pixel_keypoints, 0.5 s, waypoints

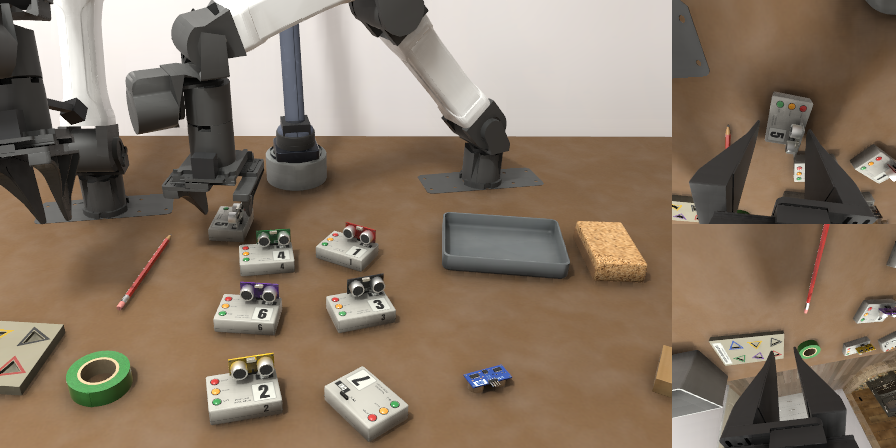R -320 -14 753, 13 98 15, 99 -14 7, 25. L -154 -24 938, 0 88 47, 100 4 -9, 60. Camera 480, 0 -87 -49

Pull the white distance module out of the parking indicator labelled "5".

R231338489242494522285482518 L386328521420457490365457492
